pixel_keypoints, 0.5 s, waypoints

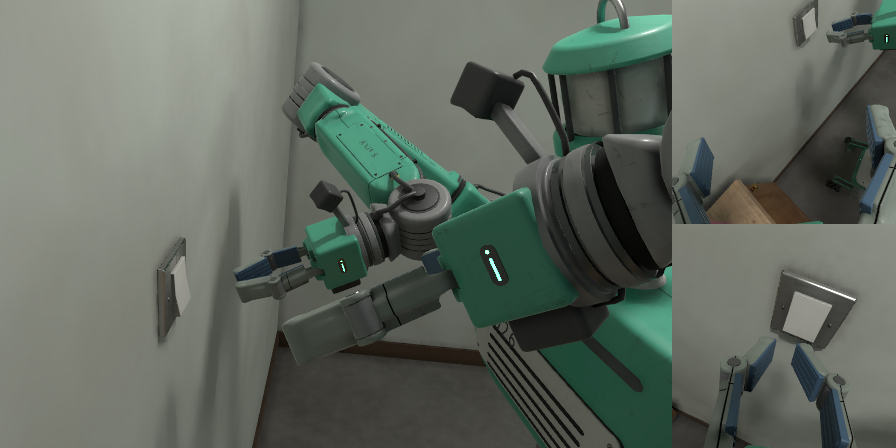R -103 68 632, -94 33 -9, -23 -41 88, 18. L 22 48 341, -65 35 68, 64 -22 73, 116. Camera 1528, 10 -91 -39

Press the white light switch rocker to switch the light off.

R550532497463635424445543561 L713519497593568498460676497
